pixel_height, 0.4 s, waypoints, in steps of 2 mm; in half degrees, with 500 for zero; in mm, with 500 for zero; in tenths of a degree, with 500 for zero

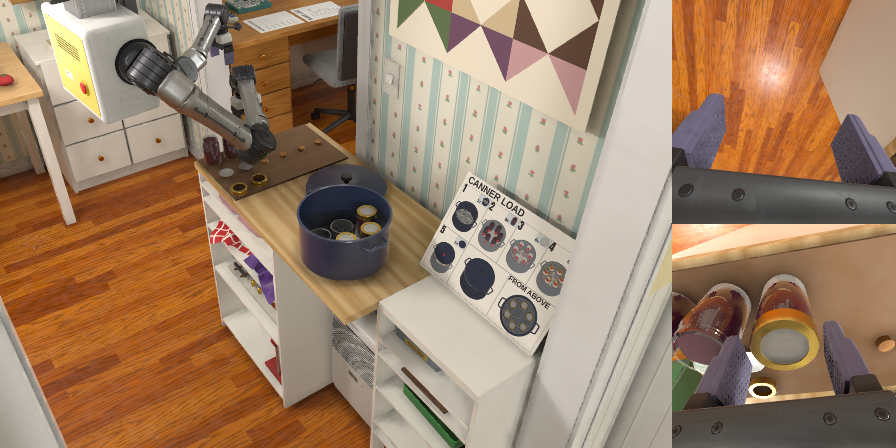R -311 1121 2015, 0 100 0, 80 0 60, 64. L -453 1059 2428, 0 100 0, 66 0 -76, 94. Base. Camera 2083, 0 62 79, 100 0 0

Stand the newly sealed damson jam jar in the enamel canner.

R247120484500407501500 L221056512 B500500500
